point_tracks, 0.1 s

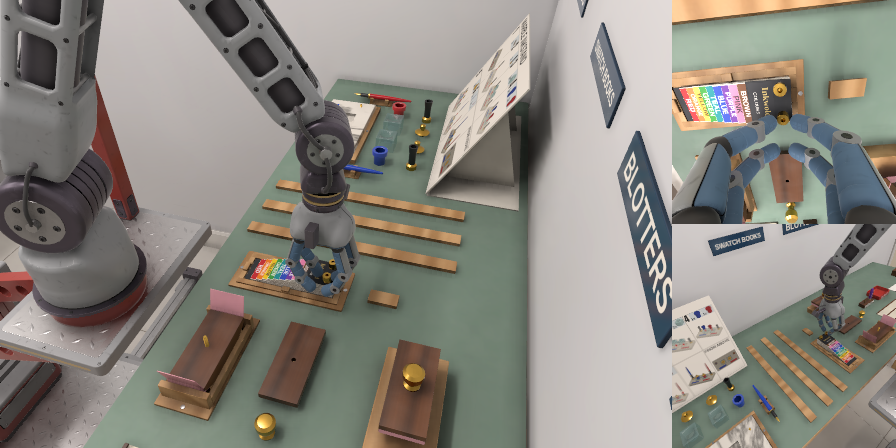R -21 88 802, -2 80 60, 94 22 -27, 14, tips 18 -15 146, 18 15 146, -18 13 145, -18 -13 145. Base. Camera 1498, 0 -76 -65
0: (322.1, 217.3, 0.730)
1: (312.2, 275.2, 0.806)
2: (331.7, 280.5, 0.797)
3: (0.018, -0.015, 0.146)
4: (0.018, 0.015, 0.146)
5: (-0.018, 0.013, 0.145)
6: (-0.018, -0.013, 0.145)
base: (0.000, 0.000, 0.000)

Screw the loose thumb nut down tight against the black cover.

0: (325.5, 217.6, 0.729)
1: (316.9, 279.3, 0.799)
2: (338.0, 277.0, 0.803)
5: (-0.018, 0.015, 0.146)
6: (-0.018, -0.015, 0.146)
